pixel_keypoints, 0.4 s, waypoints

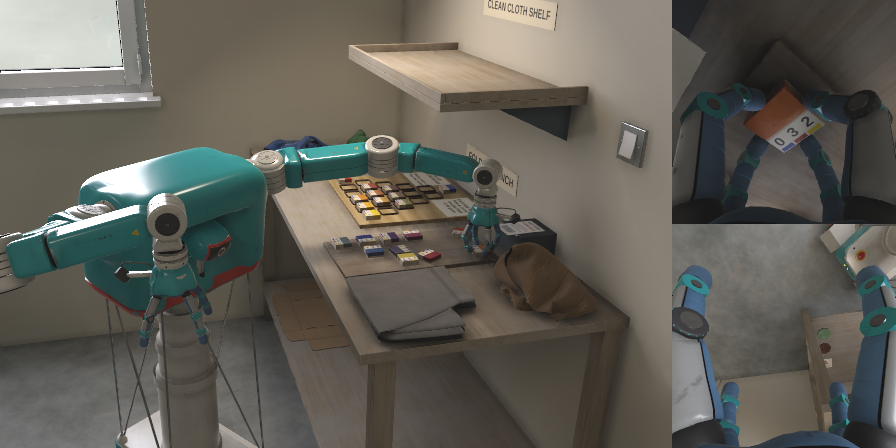R -292 185 1300, 0 92 38, 64 -29 71, 126, tips 0 -73 123, 72 0 123, 0 72 123, -72 0 123. L 398 65 1942, -1 93 38, 20 37 -91, 43, tips 0 28 123, 28 0 123, 0 -28 123, -28 0 123. Base. Camera 1623, 1 -93 -38

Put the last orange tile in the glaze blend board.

R336561500 L646461497646528501639518493t500490496i485500495m500515495r515500495 B500500500
